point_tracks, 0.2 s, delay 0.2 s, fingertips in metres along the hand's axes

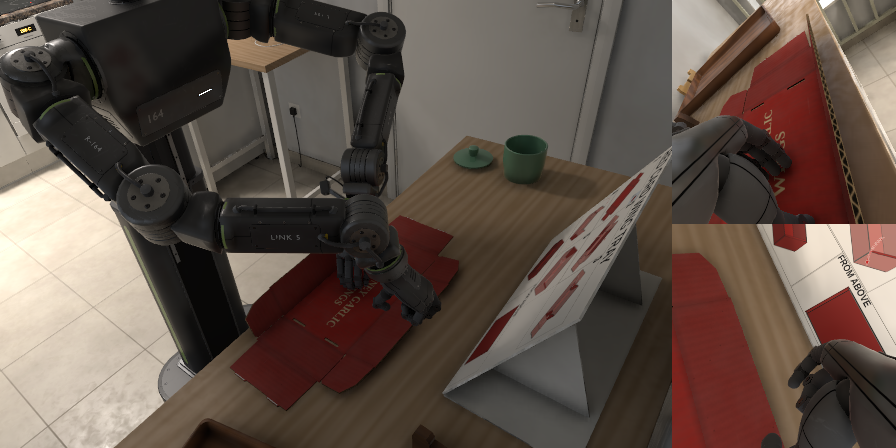R 108 147 831, -16 75 64, 98 22 -1, 28, tips 13 11 90, 13 67 91, 5 36 62, -8 34 55, -18 33 50. L 30 93 970, 11 79 61, 28 -61 74, 44, tips 12 -10 104, 17 -66 105, 3 -67 105, -10 -68 102, -23 -69 92. Base. Camera 682, -10 -79 -61
0: (421.2, 261.9, 0.753)
1: (386.9, 310.3, 0.831)
2: (416.0, 316.8, 0.830)
3 thumb: (0.013, 0.011, 0.090)
4 index: (0.013, 0.067, 0.091)
5 middle: (0.005, 0.036, 0.062)
6 ring: (-0.008, 0.034, 0.055)
7 little: (-0.018, 0.033, 0.050)
10: (344.5, 222.1, 0.897)
11: (354.9, 260.7, 0.993)
12: (346.3, 283.7, 0.946)
13 thumb: (0.012, -0.010, 0.104)
14 index: (0.017, -0.066, 0.105)
15 middle: (0.003, -0.067, 0.105)
16 ring: (-0.010, -0.068, 0.102)
17 little: (-0.023, -0.069, 0.092)
base: (0.000, 0.000, 0.000)

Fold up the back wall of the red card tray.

0: (429.2, 279.7, 0.781)
1: (392.4, 324.4, 0.857)
2: (420.1, 331.5, 0.858)
4 index: (0.013, 0.068, 0.092)
10: (345.2, 228.2, 0.906)
11: (355.5, 265.2, 1.004)
12: (346.8, 288.8, 0.956)
13 thumb: (0.013, -0.012, 0.105)
14 index: (0.018, -0.069, 0.106)
15 middle: (0.003, -0.068, 0.105)
